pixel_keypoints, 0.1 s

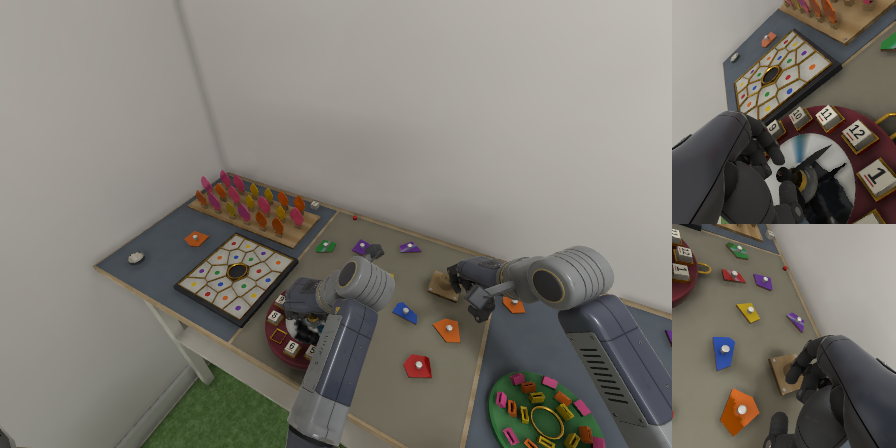R 248 152 614, 1 75 67, -29 -63 72, 18, tips 16 24 106, 17 70 108, 6 43 74, -10 40 66, -21 39 60. L -53 188 669, -4 72 69, 85 38 -36, 9, tips 18 -30 106, 18 -64 108, 7 -43 74, -10 -40 66, -21 -39 59. Base. Camera 1413, -2 -75 -66

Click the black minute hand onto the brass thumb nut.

R644554500633630497619602503t500500500i500501501m500501499r500500500l500500500 L473581501481638499468625502t500500500i500500500m500500500r500500500l499500499 B500500500
